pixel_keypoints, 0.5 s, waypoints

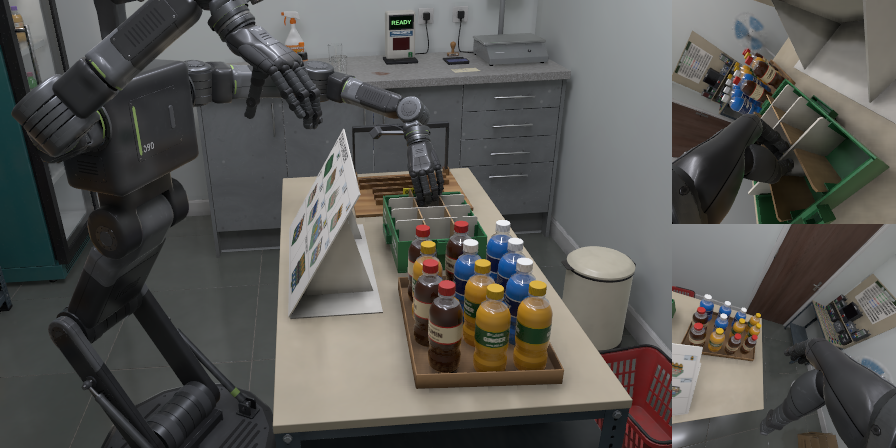R -84 -171 1005, 4 90 43, 90 15 -41, 96, tips 15 -12 123, 21 106 124, 4 106 125, -13 107 122, -28 104 102. L 216 -61 1601, 22 91 34, 7 -37 93, 0, tips 14 -38 124, 20 -54 126, 3 -53 125, -13 -51 122, -27 -49 109. Base. Camera 731, -4 -90 -43

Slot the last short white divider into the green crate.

R440218500 L576355486584422493585429481t500511500i500486499m500487500r500486500l499482500 B500500500
